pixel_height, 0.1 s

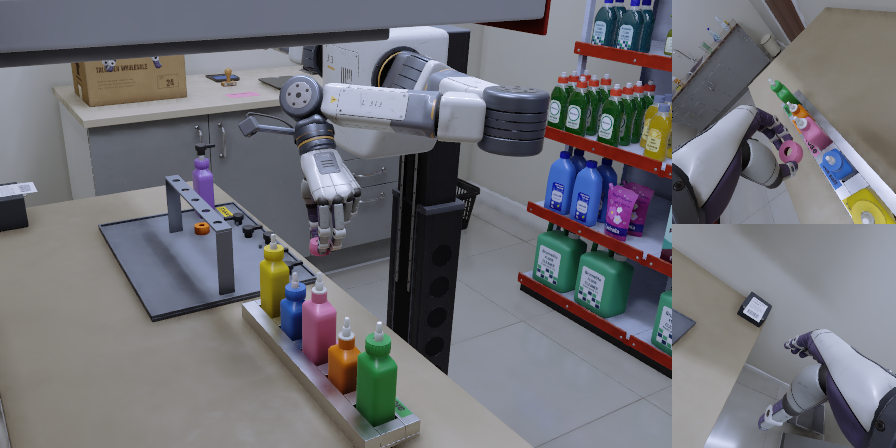R -498 315 1735, 0 100 0, -90 0 -43, 96, tips 15 -12 123, 21 106 124, 4 106 125, -13 107 122, -28 104 102. L -15 445 983, 1 100 0, -40 1 92, 23, tips 15 -27 124, 24 -66 125, 6 -63 125, -10 -43 56, -22 -41 51. Base. Camera 640, 1 39 92, 100 -1 0

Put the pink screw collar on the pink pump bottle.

R133064325t500500500 L321250200499500500486t503481494i499512497m500507497r500500500l501501501 B500500500
